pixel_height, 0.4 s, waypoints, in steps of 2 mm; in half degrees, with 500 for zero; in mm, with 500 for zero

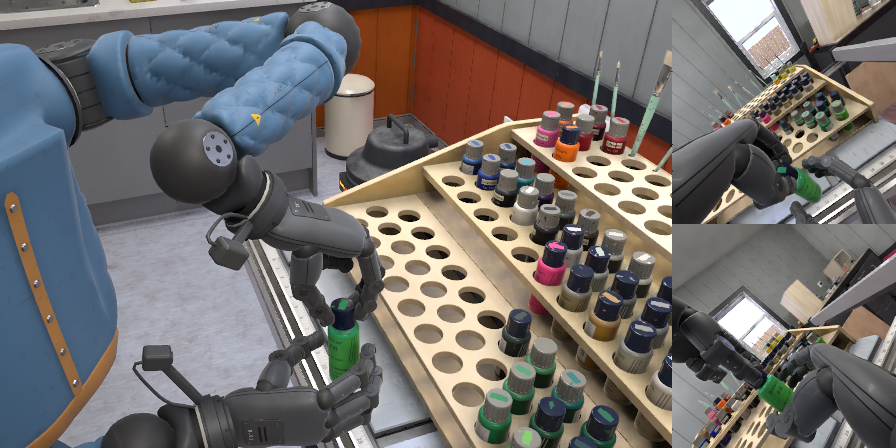R 2 490 514, 52 0 85, 85 -5 -52, 46, tips 17 16 123, 26 78 124, 6 79 124, -15 78 121. L 4 435 519, 11 99 2, -94 11 -32, 16, tips 17 -31 123, 25 -63 124, 6 -63 124, -14 -43 56. Camera 1510, 0 54 84, 100 0 0

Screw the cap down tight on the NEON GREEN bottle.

R339351510499500500489t501501501i500498501m500498501r500499500 L339307538500499501485t504464483i498519492m500518492r500501500
